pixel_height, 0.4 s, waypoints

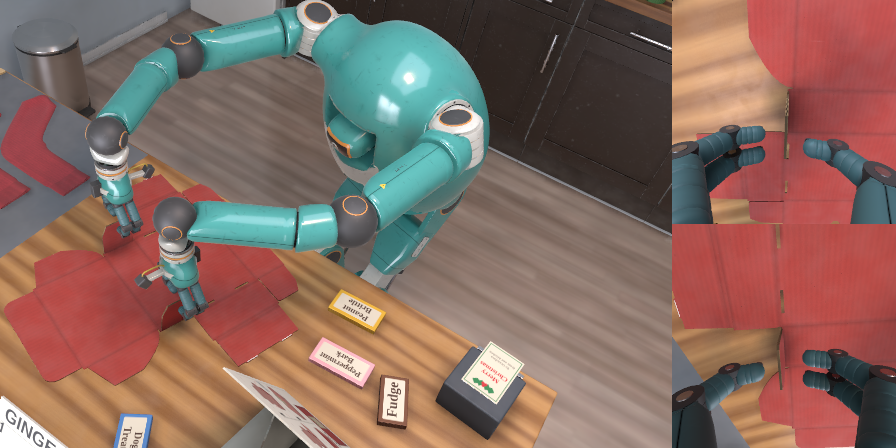R -328 1053 947, -1 100 -1, 63 0 -77, 36, tips 0 -27 129, 12 25 130, -12 26 130. L -172 1054 758, -1 100 1, -62 -1 78, 36, tips 0 27 129, 12 -26 130, -12 -26 131. Base. Camera 1128, 9 72 68, 99 -12 0

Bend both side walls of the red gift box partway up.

R134186080493500494501t500500501i500500500m500500500 L234308080508500506501t500500500i500500500m500500500 B500500500
